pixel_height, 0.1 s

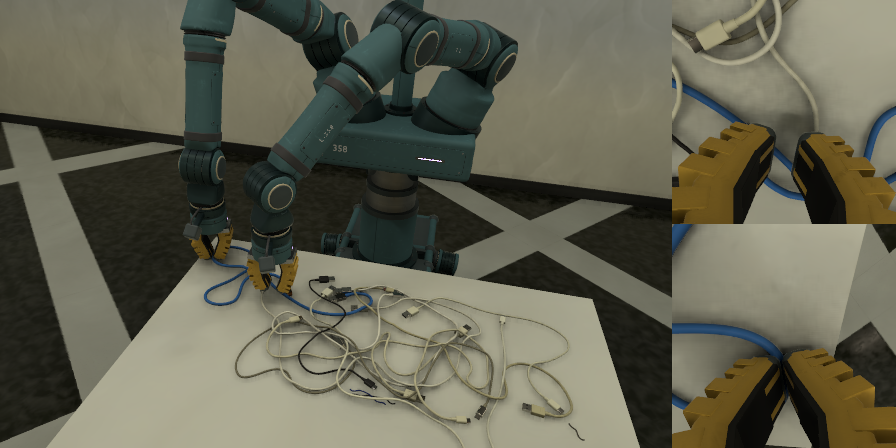R -233 595 822, 0 100 0, -100 0 -4, 0. L -94 570 697, 0 100 0, -99 0 14, 14. Camera 611, 2 53 85, 100 -3 0

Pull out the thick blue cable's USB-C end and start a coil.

R212251016500500500500 L264283037500485500504
